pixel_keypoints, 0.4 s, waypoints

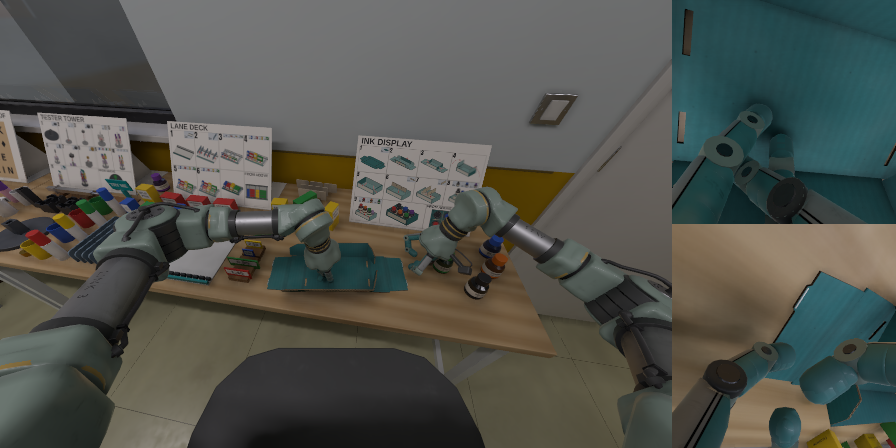R 219 120 644, -39 66 64, -92 -28 -27, 10, tips 0 0 146, 17 10 109, -16 10 109. L -20 138 644, 14 61 78, 70 -62 36, 30, tips 0 -34 130, 14 -10 155, -14 -10 156. Base. Head 0 44. Camera 1414, 0 -72 -69

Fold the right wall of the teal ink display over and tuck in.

R604525510579564509570561509t500501500i500500500m500500501 L484544519499563519484586513t500500500i508490502m491503501 B500500500
